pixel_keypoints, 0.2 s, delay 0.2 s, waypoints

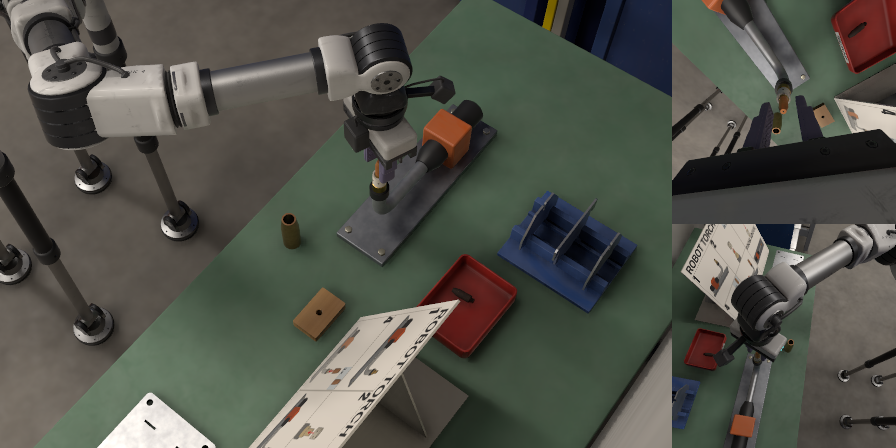R 59 -84 1284, 4 49 87, 49 75 -44, 30. Camera 1265, -3 -49 -87

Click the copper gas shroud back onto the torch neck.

R503334493490394493522430494
